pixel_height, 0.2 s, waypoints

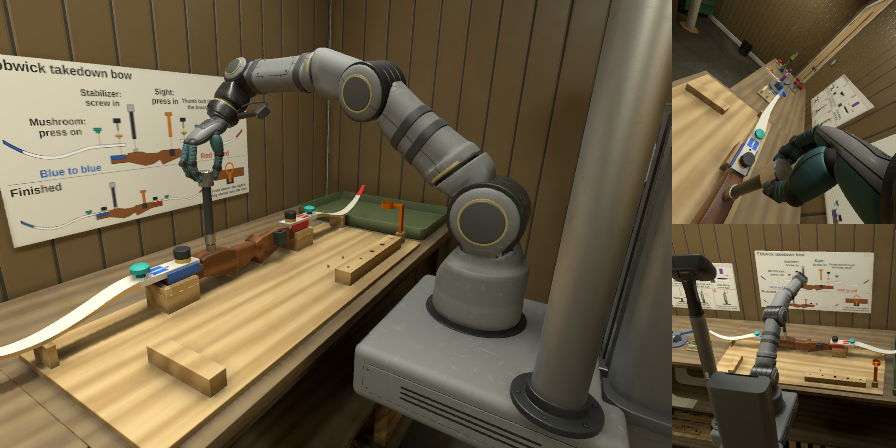R -255 138 754, 0 100 0, -71 0 -70, 22, tips 13 21 105, 20 55 105, 5 56 105. Base. Camera 388, 1 29 96, 100 -3 0

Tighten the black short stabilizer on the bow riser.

R205175248500536500485t503524492i499487496m499490496 B501501500
